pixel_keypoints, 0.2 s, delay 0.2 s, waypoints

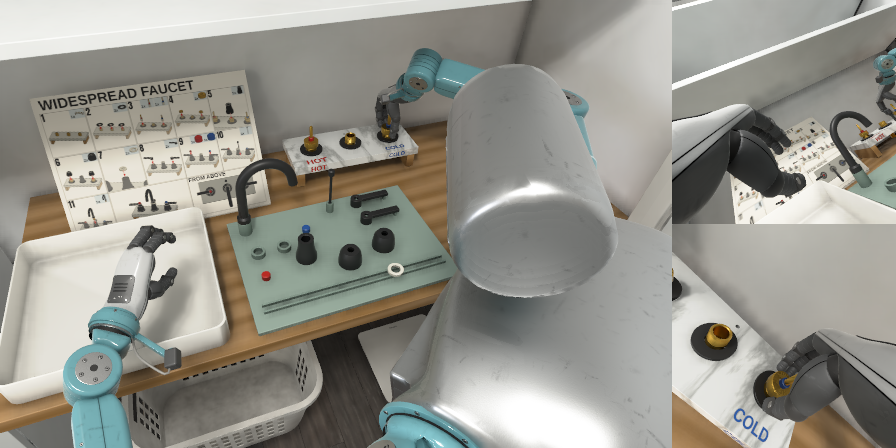R 130 -244 1160, -1 73 69, -35 -65 68, 40, tips 14 20 124, 21 74 125, 4 75 126. L -275 54 751, 15 -20 97, 7 98 20, 40, tips 15 -19 124, 21 -75 125, 4 -74 125. Base. Camera 709, 2 -73 -69

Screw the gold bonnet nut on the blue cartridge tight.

R554289499563359509538351490t500500500m500500500 L291581500335575501330519500t500501500i500500500m500500500 B500500500
